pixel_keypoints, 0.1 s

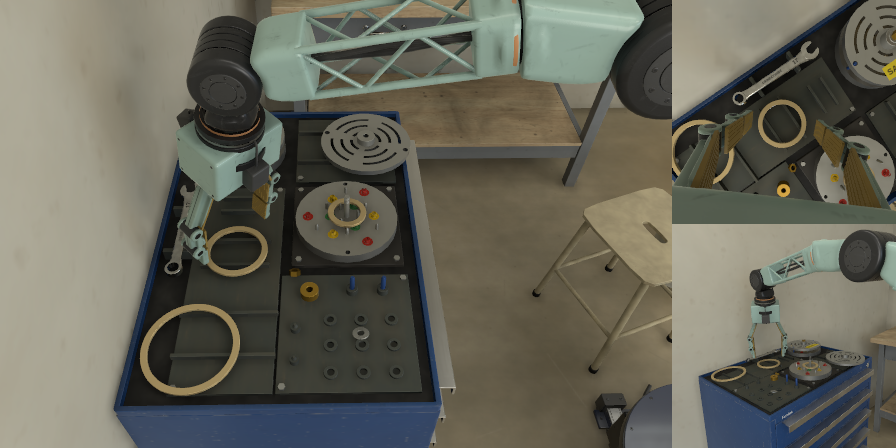R -172 7 930, -14 56 82, 66 -56 50, 120. Camera 763, 0 -67 -74

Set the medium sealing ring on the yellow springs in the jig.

R396451516362552514426481514
